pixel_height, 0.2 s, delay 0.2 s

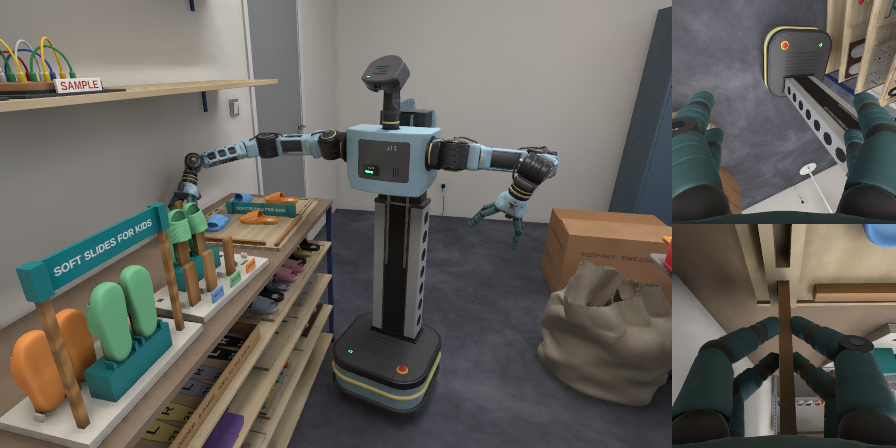R -583 508 1375, -12 79 -60, 98 0 -21, 3, tips 19 -9 130, 19 11 131, -19 10 131, -19 -9 130. L 461 456 1080, -25 92 30, -84 -36 40, 112, tips 19 66 131, 19 -66 131, -19 -66 131, -19 66 131. Base. Camera 594, -1 37 93, 100 2 0

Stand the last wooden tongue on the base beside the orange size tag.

R184204144500502500497t500526483i500461471m500461470r500538471 L493230138 B500500500
